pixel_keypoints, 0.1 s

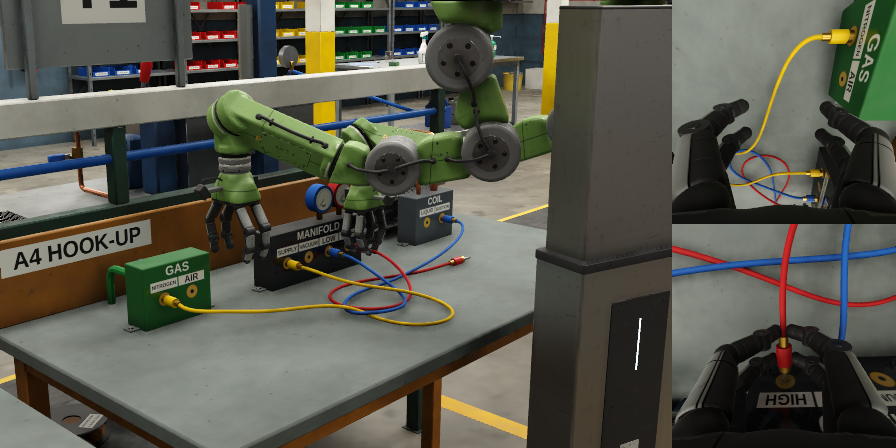R 67 55 2005, 4 98 21, -69 18 -70, 2, tips 18 -9 146, 18 9 146, -18 14 145, -18 -14 145. L -185 47 1648, 1 97 25, -70 -17 69, 79, tips 18 48 147, 18 -47 147, -18 -48 147, -18 48 147. Base. Camera 609, 0 -97 -25

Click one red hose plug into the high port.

R525457502529533500524535503t500538473i500451456m500451460r500547463 L400443500385528501419544499t500500500i500500500m500500500r500500500 B500500500
